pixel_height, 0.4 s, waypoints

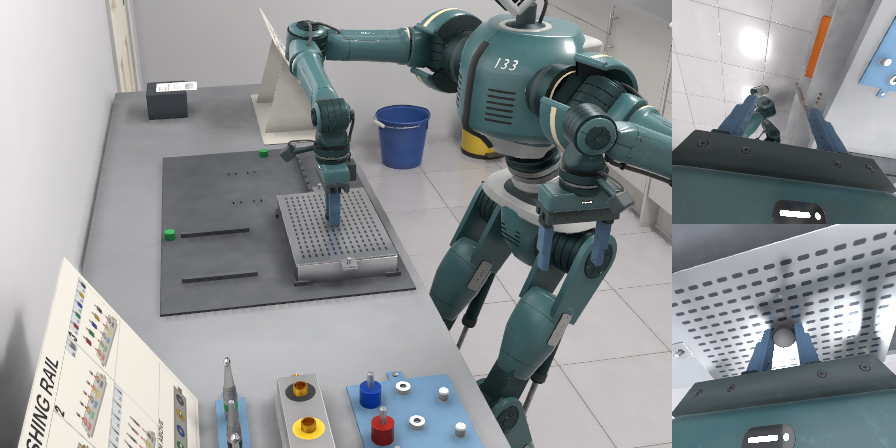R -12 719 1428, 0 100 0, -18 0 98, 29. L 352 613 1065, 0 100 0, -99 0 -16, 75. Base. Camera 785, 0 46 89, 100 1 0

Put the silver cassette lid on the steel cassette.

R332215065500500500515 L570257173 B500500500
